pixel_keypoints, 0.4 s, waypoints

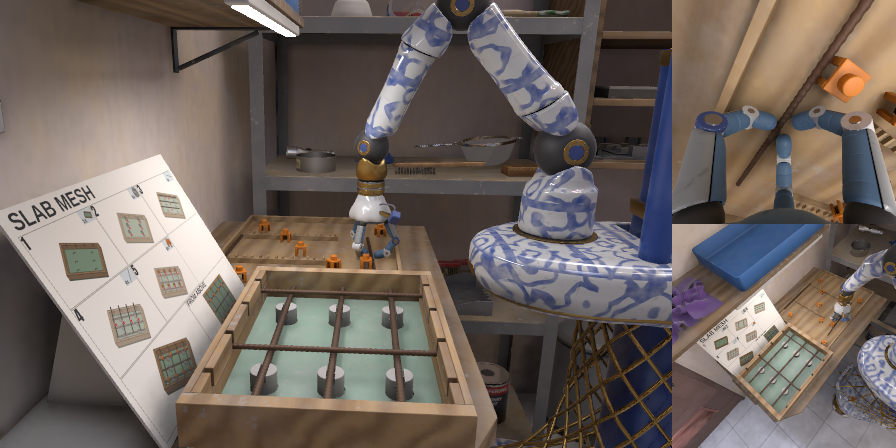R 74 77 1187, -1 96 26, -100 -1 -1, 20, tips 0 -18 132, 16 9 132, -15 9 132. Base. Camera 390, 1 -96 -26

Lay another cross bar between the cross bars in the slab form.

R533472500538550500525550500t500505500i496498500m504498500 B500500500
